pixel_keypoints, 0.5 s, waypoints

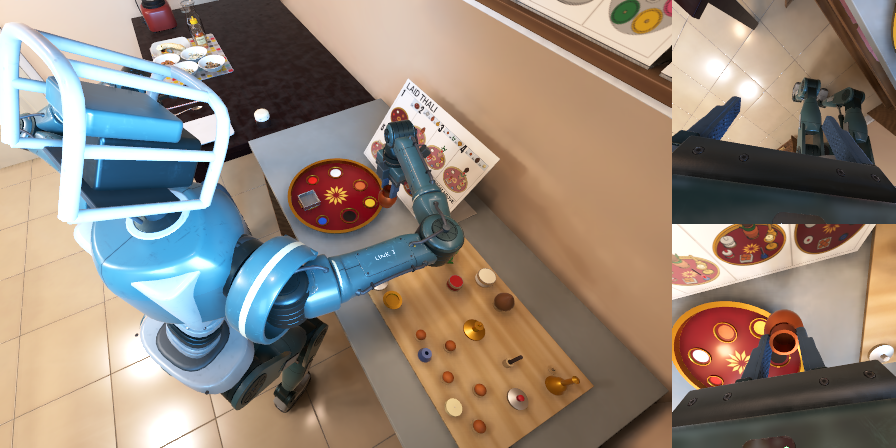R 160 -105 952, 1 56 83, 45 73 -51, 34. L -455 -201 887, 1 57 82, 85 43 -31, 110. Base. Camera 848, -1 -57 -82

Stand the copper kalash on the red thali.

R531375586525412574532425582 L318338500 B500500500
